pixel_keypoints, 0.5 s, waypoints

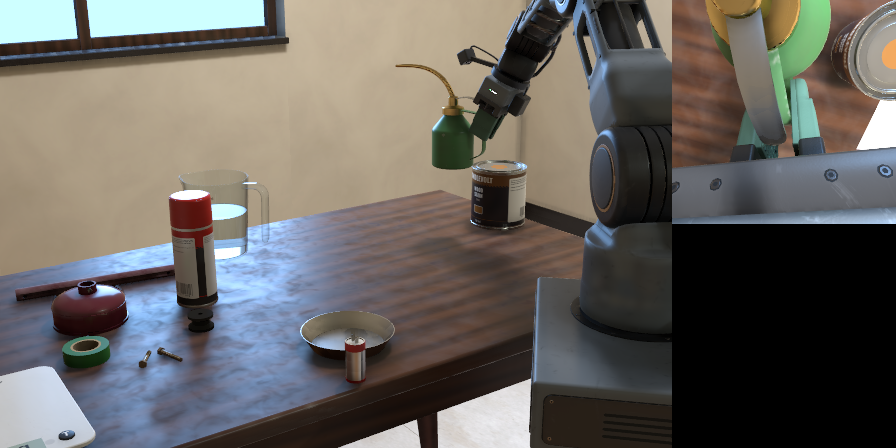R 268 -172 1551, -36 79 50, 56 -25 79, 14. Camera 521, -2 -95 -30

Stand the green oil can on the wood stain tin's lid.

R705256512674340522680338513
